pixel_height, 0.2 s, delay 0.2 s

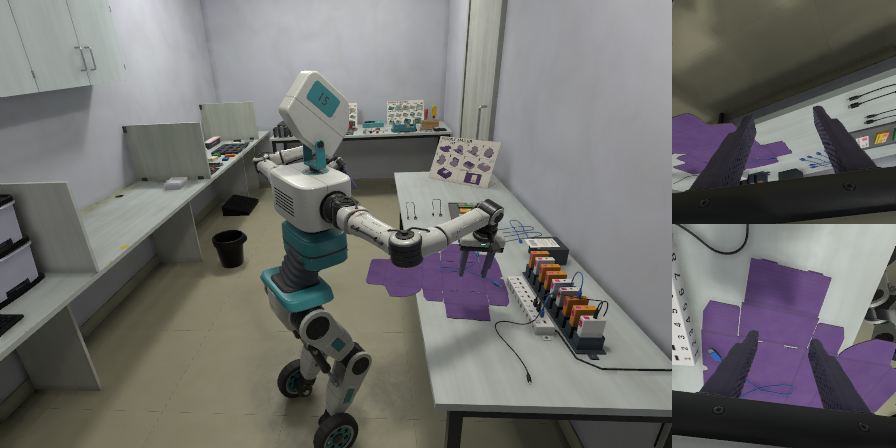R 417 706 1139, -2 96 29, -99 -6 11, 62. L 40 647 1881, 53 82 -24, 41 0 91, 70. Base. Camera 860, -2 40 91, 100 6 0

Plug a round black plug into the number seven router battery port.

R490300118445506510500 B500500500
